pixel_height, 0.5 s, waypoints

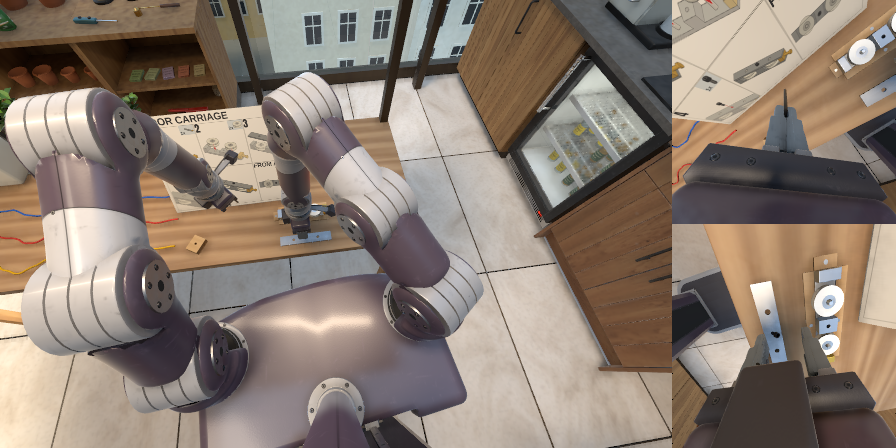R -102 771 372, -5 100 9, -16 -9 98, 48. L -302 673 411, -7 94 33, 73 28 -62, 4. Camera 825, 0 90 44, 100 0 0

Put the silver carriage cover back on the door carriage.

R304232046491503495500 L226198152499500500496
